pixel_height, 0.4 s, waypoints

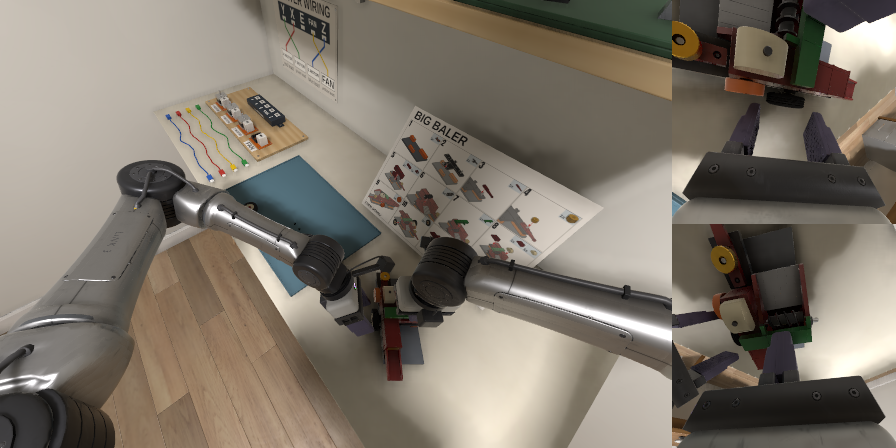R 154 500 154, 0 100 0, 100 0 -1, 0. L 55 543 157, 49 82 -30, -1 -34 -94, 55. Base. Head 34 54. Camera 596, 0 81 59, 100 0 0

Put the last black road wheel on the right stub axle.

R414270146501500500500 L362299133500500501500 B500500500 E498500
